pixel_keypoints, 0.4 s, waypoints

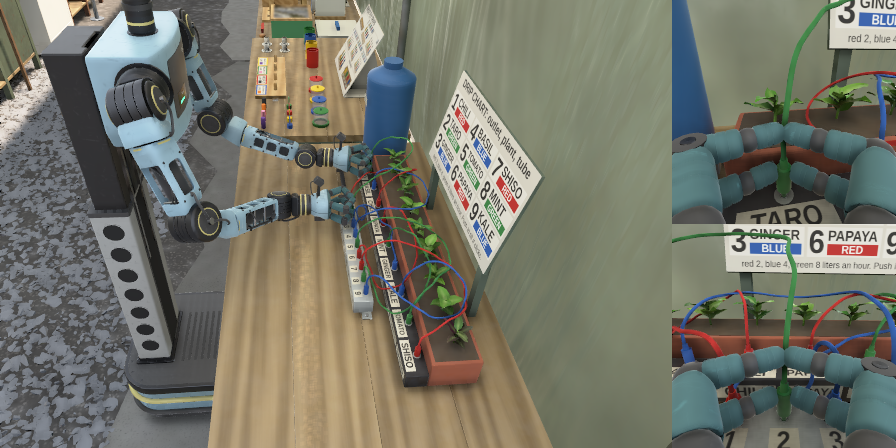R 62 -56 1396, 100 -2 9, 8 62 -78, 0, tips 19 -6 108, 19 7 108, -19 12 108, -19 -12 108. L 125 -201 1574, 100 7 -3, -7 64 -77, 0, tips 19 6 109, 19 -7 108, -19 -12 108, -19 12 108. Base. Camera 926, 3 -77 -63

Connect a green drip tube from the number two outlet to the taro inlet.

R479471501520467501521473501t500504497i500493495m500493496r500507496 L501401502538408502538403502t500496497i500507495m500507496r500494496 B500500500
